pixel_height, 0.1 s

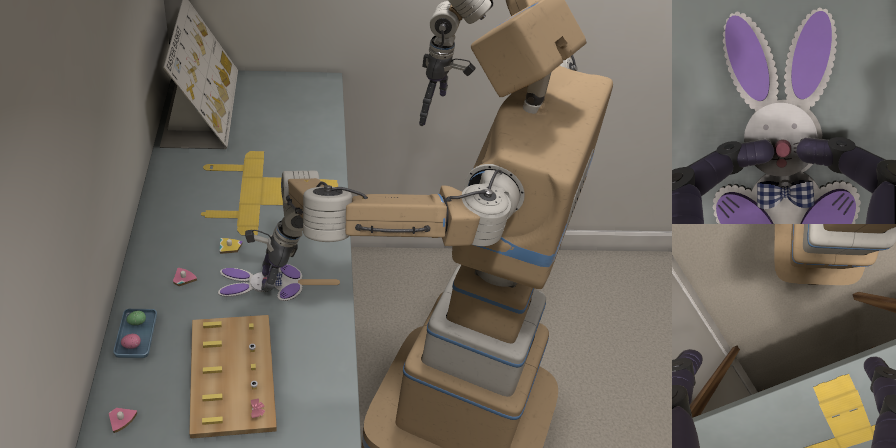R 288 1062 1601, 0 100 0, -43 0 -90, 126, tips 0 -74 146, 0 74 147. L -117 1320 1225, -34 94 -1, -3 0 100, 16, tips 0 17 129, 0 -15 130. Base. Camera 1327, 3 68 73, 100 -4 0

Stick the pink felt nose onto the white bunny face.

R432104265 L263278008500500500502t500500501i500498500 B500500500
